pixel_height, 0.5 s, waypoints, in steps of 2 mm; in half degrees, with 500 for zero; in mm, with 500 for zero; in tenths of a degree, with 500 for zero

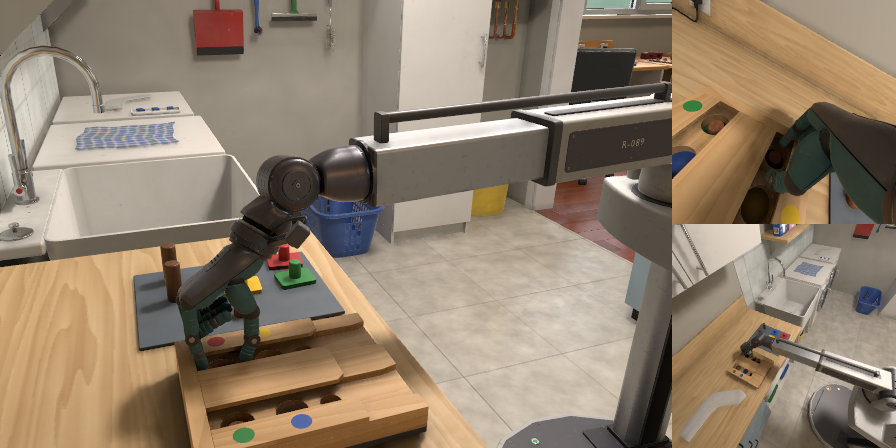R -142 415 591, 9 97 -23, -94 0 -34, 20, tips 14 14 122, 15 67 122, 7 33 70, -8 29 64, -17 31 57. Base. Camera 1339, 0 38 93, 100 0 0

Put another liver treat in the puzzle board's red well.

R221344469500500500499t501507500i500507500m500504517r499502514l499501514 B500500500
